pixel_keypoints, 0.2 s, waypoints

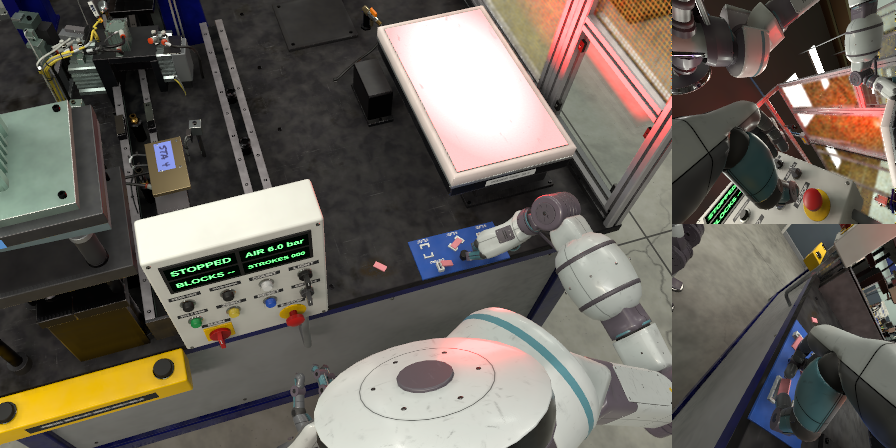R 391 69 1601, 3 21 98, -96 27 -3, 14, tips 25 33 134, 26 80 136, 8 54 85. L -51 313 1267, -9 -90 42, -64 37 67, 50, tips 21 -23 153, 30 -93 154, 6 -93 154. Base. Camera 1413, -1 -54 -84

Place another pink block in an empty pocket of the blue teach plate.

R660527504654537504645541504t500502499i500497499m500500500 L479820500463733502486722499t500500500i500500500m500500500 B500500500
